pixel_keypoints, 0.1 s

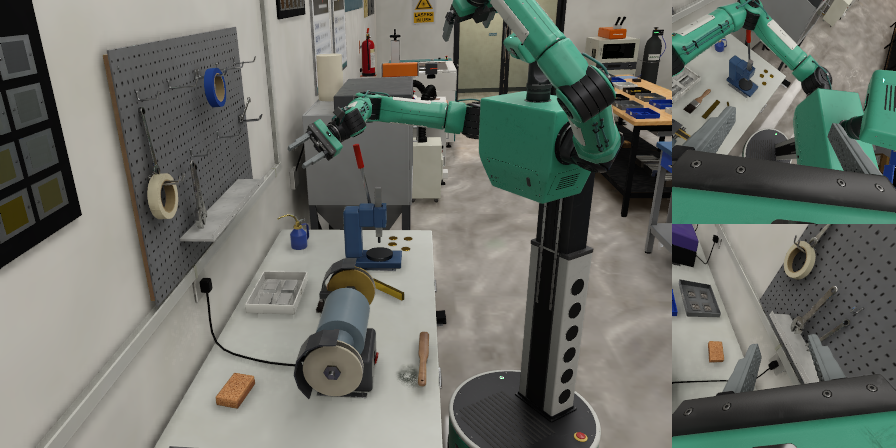R -107 -198 1632, -74 54 -40, -63 -77 13, 56. L 349 -522 1511, -1 34 94, 93 -35 14, 110. Camera 1029, -5 -93 -37

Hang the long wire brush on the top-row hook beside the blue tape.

R504382499486433500467406500 L640161500650198500607220500
